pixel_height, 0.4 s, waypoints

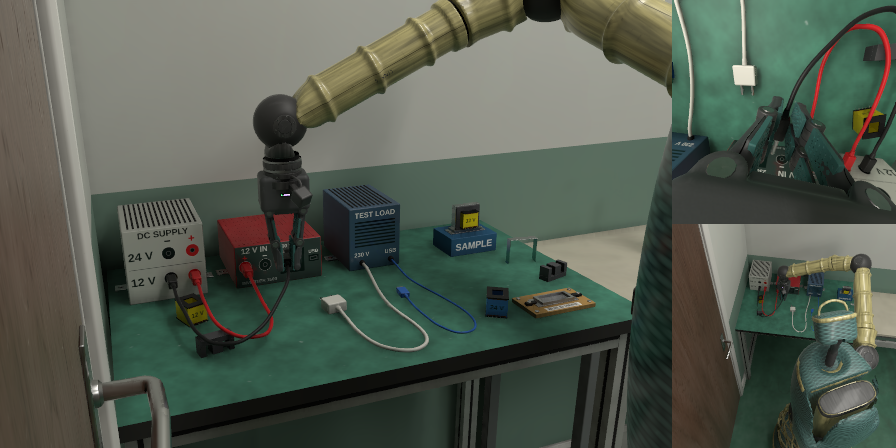R -91 406 1041, 0 100 2, -98 1 -20, 14. Base. Camera 505, 0 32 95, 100 1 0

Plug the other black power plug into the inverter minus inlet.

R275271056501485501486 B500500500
